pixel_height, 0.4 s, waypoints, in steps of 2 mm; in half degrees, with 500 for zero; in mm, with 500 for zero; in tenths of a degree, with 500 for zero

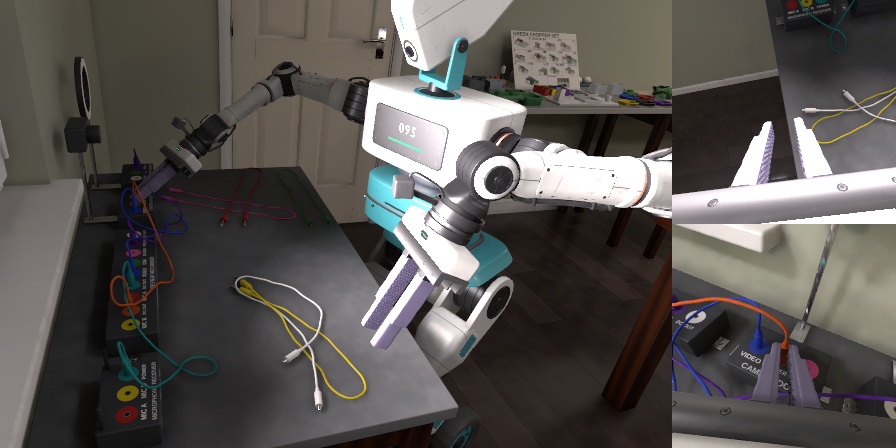R -449 584 1152, -64 57 -51, -62 0 79, 11. L 99 449 538, -41 91 -12, -27 0 96, 30. Base. Camera 1370, 4 47 88, 100 -9 0

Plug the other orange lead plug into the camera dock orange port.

R137195392501500500515 L377328461 B500500500
